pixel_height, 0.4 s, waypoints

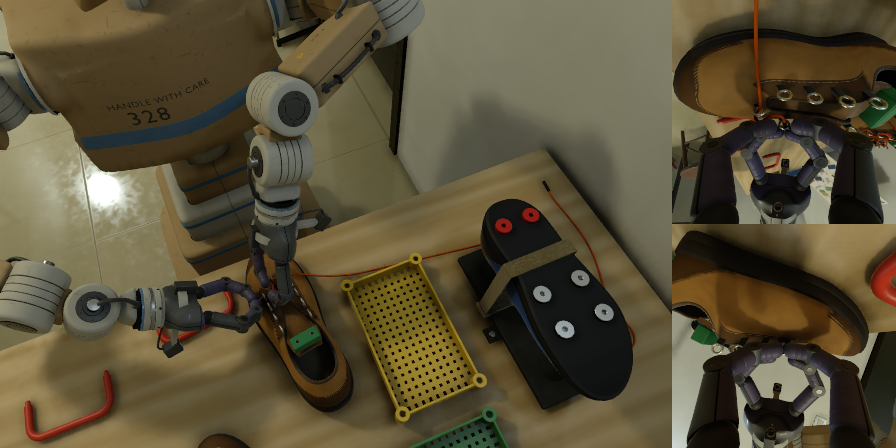R -159 715 254, 84 50 23, -46 41 79, 0, tips 0 -9 130, 0 7 131. L -144 709 265, -20 87 -44, 51 -29 -81, 14, tips 0 15 130, 0 -15 131. Base. Camera 794, -5 88 48, 100 5 0

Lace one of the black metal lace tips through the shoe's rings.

R250307077t500513491i500481486 L269284096500500500501t500500500i500499500 B500500500
